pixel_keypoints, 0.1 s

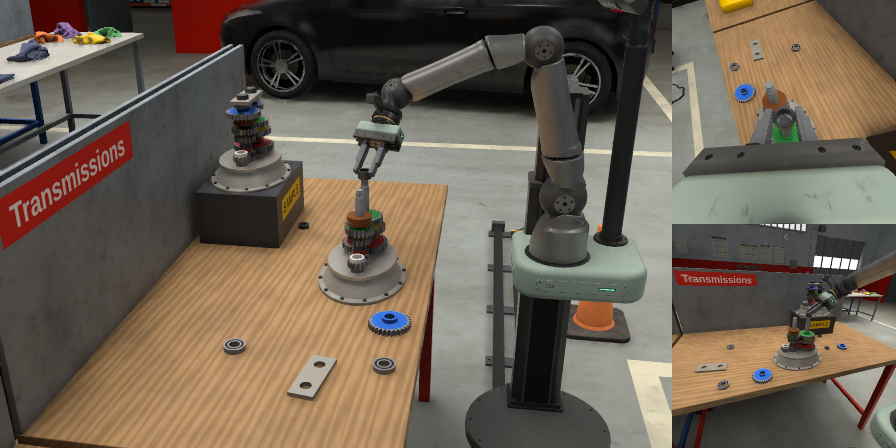R 69 -130 1823, -37 86 -34, -87 -18 47, 31. Camera 863, -2 -92 -39

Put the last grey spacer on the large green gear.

R545367504531429508525427500
